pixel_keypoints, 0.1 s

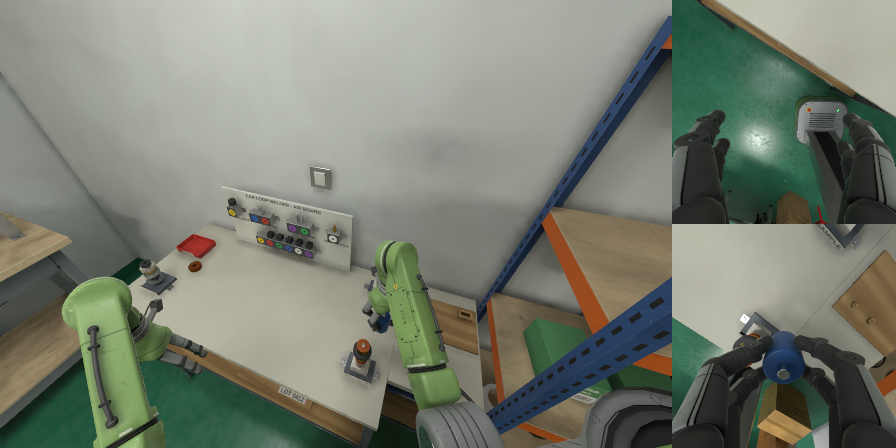R 133 272 686, 0 77 63, 94 -21 26, 22, tips 19 -19 146, 18 19 146, -18 20 147, -18 -21 146. L -395 328 557, 0 78 62, 99 -7 9, 126, tips 18 74 147, 18 -74 147, -18 -74 147, -18 74 147. Base. Camera 855, 0 -78 -62

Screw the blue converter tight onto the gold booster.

R540611445532652450540646449t500514495i500481493m500480492r500520492 L305672499363702500297715499 B500500500
